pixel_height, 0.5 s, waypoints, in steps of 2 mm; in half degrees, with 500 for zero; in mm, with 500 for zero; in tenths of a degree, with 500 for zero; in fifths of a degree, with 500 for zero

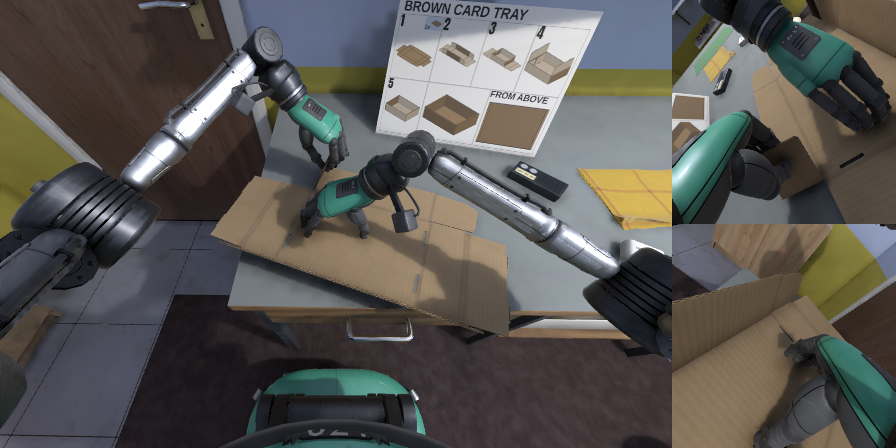R 1 422 269, -3 100 1, -100 -3 4, 96, tips 17 -8 123, 21 106 124, 4 106 125, -13 107 121, -28 104 102. L -30 369 407, -1 100 2, -94 -1 33, 0, tips 15 -47 119, 16 -58 124, 3 -58 125, -12 -59 122, -28 -88 110. Base. Head 0 44. Camera 1218, 0 83 56, 100 0 0

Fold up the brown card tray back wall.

R336232396500500502500t494500499i500501500m500500500r500499500l500500501 L317172421499500500500t507474484i504520492m501507497r500505498l500499500 B500500500
